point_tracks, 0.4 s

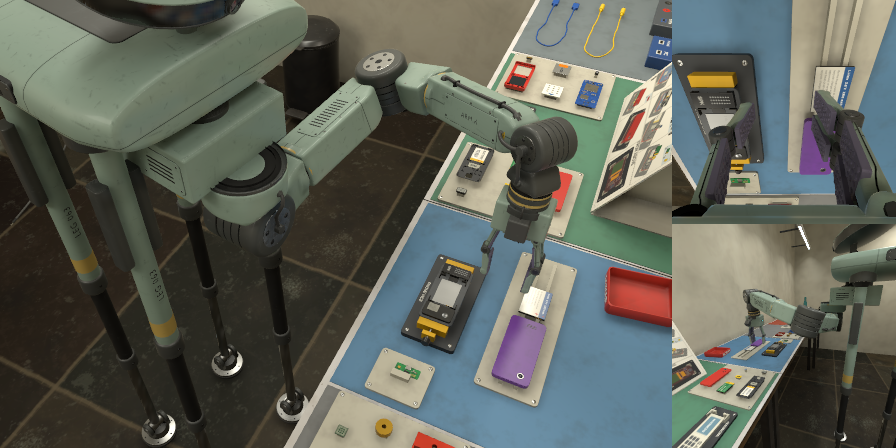R 284 77 1067, -4 77 64, 90 30 -32, 58. Base. Camera 897, -1 -69 -72
0: (522.7, 212.9, 0.990)
1: (483.6, 261.9, 1.079)
2: (530.1, 277.3, 1.054)
base: (0.000, 0.000, 0.000)

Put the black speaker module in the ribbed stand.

0: (476.9, 202.7, 1.017)
1: (441.8, 251.1, 1.105)
2: (486.2, 266.2, 1.081)
